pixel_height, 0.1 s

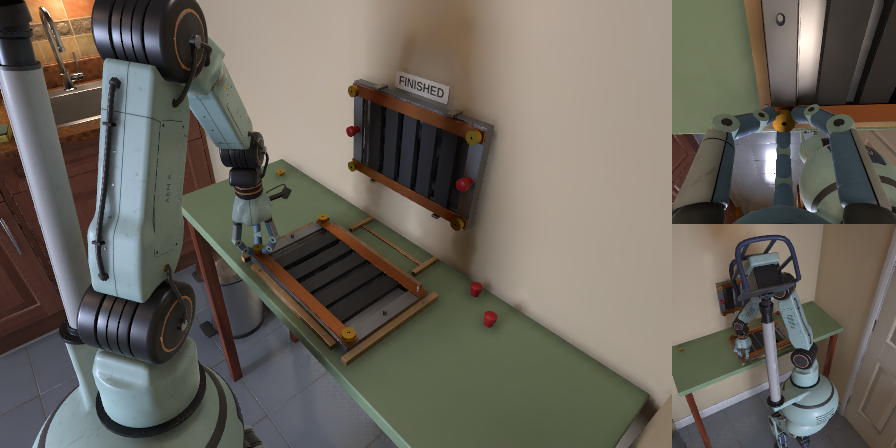R -194 631 771, 0 100 0, 13 0 -99, 21, tips 0 -18 146, 16 9 146, -16 9 146. Base. Camera 677, -1 59 80, 100 2 0

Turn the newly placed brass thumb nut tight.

R257245046500499500485t500505498i493498497m506495497 B500500500
